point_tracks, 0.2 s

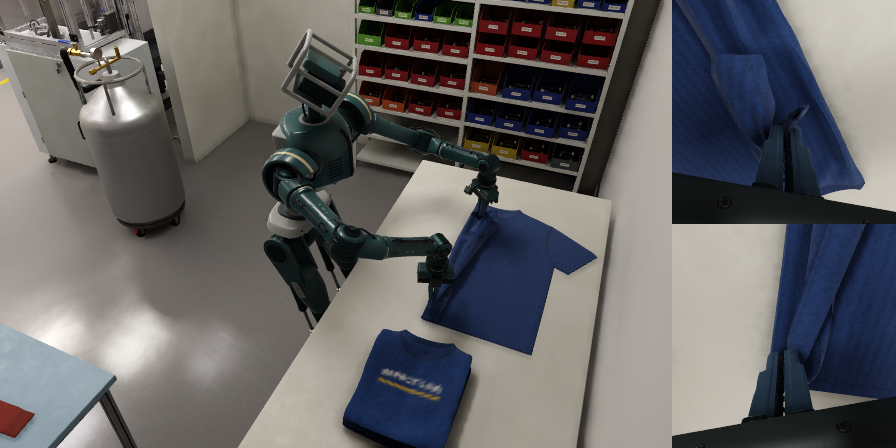R 311 226 1767, 2 77 64, 100 3 -8, 4. L 537 -44 2038, 3 78 62, -34 -58 74, 4. Base. Camera 2156, -3 -78 -63
0: (435.4, 266.5, 1.690)
1: (428.1, 293.3, 1.767)
2: (435.6, 293.6, 1.766)
10: (484.5, 184.3, 1.964)
11: (478.3, 209.3, 2.047)
12: (481.8, 212.9, 2.029)
base: (0.000, 0.000, 0.000)

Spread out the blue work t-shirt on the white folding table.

0: (433.7, 265.1, 1.689)
1: (427.0, 292.4, 1.765)
2: (433.8, 292.4, 1.765)
10: (482.4, 181.6, 1.961)
11: (476.6, 206.8, 2.045)
12: (479.6, 210.2, 2.028)
